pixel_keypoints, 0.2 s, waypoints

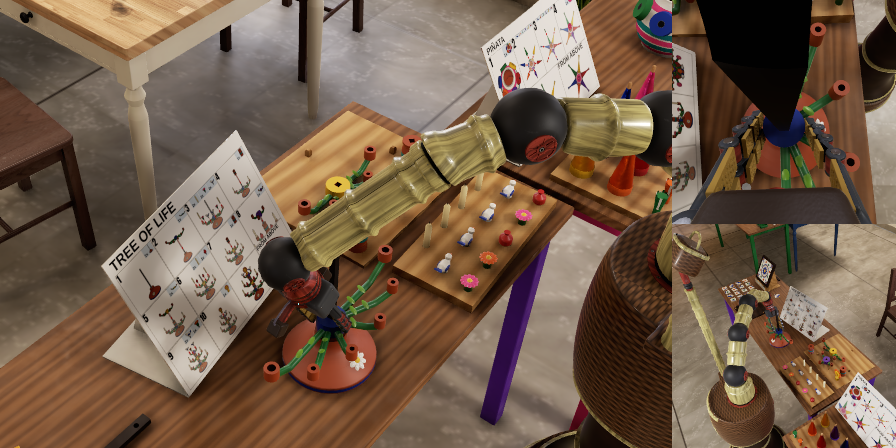R -12 166 1668, 24 38 89, 82 41 -39, 52. Base. Camera 1387, 4 -72 -69

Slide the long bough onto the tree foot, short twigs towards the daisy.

R476608504479627502508650504 B500500500
